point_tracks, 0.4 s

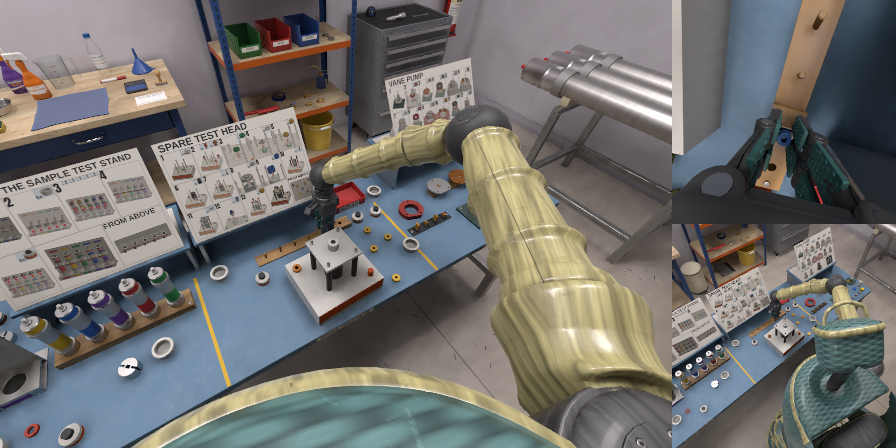R -38 6 1134, 0 67 74, -50 -64 58, 17. Head -16 48. Camera 886, 0 -67 -74
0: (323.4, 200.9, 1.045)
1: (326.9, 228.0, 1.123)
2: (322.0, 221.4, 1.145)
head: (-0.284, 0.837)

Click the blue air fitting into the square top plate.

0: (323.2, 195.6, 1.024)
1: (326.3, 222.9, 1.105)
2: (322.4, 217.8, 1.122)
